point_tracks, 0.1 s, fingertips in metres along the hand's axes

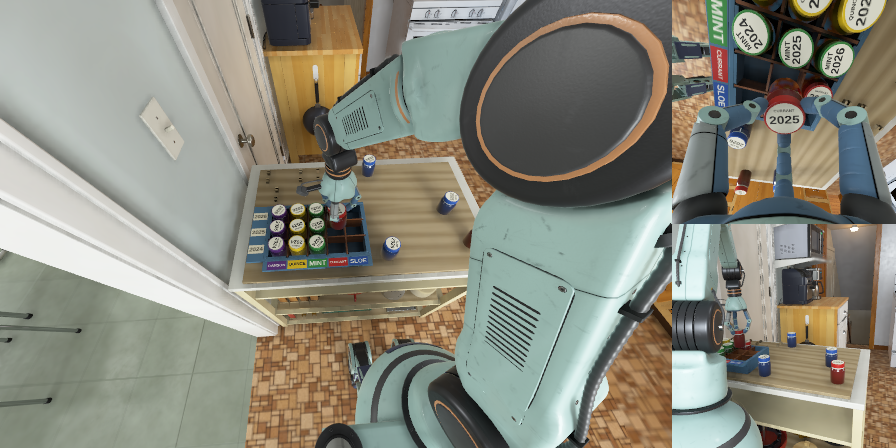R 6 -41 635, 1 53 85, 20 -83 52, 41, tips 0 -28 146, 25 15 146, -24 14 146. Base. Head -4 58. Camera 684, 0 -53 -85
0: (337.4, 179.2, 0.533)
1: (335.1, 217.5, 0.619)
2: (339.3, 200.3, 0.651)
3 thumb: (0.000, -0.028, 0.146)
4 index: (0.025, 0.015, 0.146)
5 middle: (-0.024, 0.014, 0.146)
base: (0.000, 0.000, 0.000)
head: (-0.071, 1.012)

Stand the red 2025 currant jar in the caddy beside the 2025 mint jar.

0: (335.2, 183.8, 0.545)
1: (333.5, 218.5, 0.635)
2: (336.6, 205.7, 0.659)
3 thumb: (0.000, -0.007, 0.137)
4 index: (-0.001, 0.000, 0.133)
5 middle: (0.003, -0.002, 0.132)
head: (-0.073, 1.010)
